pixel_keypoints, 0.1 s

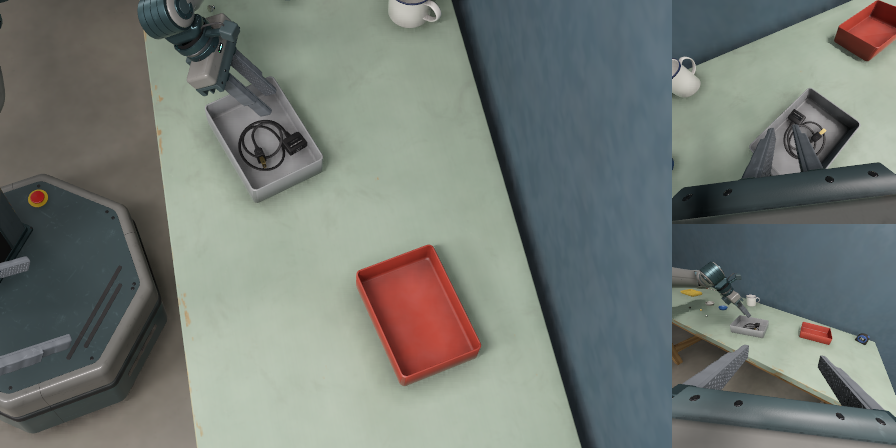R -414 112 1463, 78 -24 58, 53 76 -39, 128. L -125 -218 1825, 55 44 71, -17 89 -43, 32. Camera 1639, 0 -44 -90

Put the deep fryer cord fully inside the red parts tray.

R131656500 L387277521426350520432314520
